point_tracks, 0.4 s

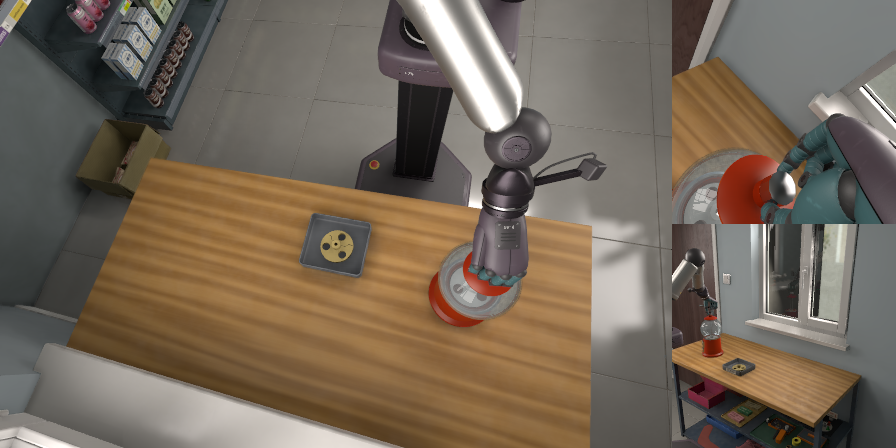R 269 70 603, 14 35 93, -2 94 -35, 15, tips 15 26 124, 15 68 126, 6 44 74, -10 40 66, -21 39 60. Base. Camera 939, -14 -34 -93
0: (518.6, 243.4, 0.491)
1: (493.0, 254.2, 0.609)
2: (495.8, 274.4, 0.597)
3: (0.015, 0.026, 0.124)
4: (0.015, 0.068, 0.126)
5: (0.006, 0.044, 0.074)
6: (-0.010, 0.040, 0.066)
7: (-0.021, 0.039, 0.060)
base: (0.000, 0.000, 0.000)

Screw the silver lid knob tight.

0: (518.7, 243.9, 0.491)
1: (497.1, 259.4, 0.605)
2: (491.5, 269.1, 0.601)
3: (0.016, 0.038, 0.121)
4: (0.016, 0.053, 0.121)
5: (0.006, 0.044, 0.071)
6: (-0.010, 0.040, 0.062)
7: (-0.020, 0.039, 0.057)
